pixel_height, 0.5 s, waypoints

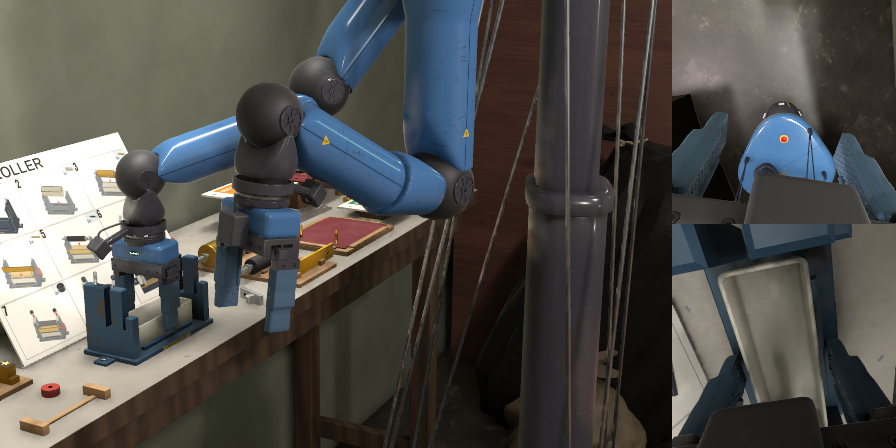R -293 586 1556, 0 100 0, 88 0 -47, 72. L -100 429 1161, -11 99 -8, -62 0 79, 94. Camera 624, 0 27 96, 100 0 0

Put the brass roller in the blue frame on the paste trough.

R152263114501500501497 L250307195
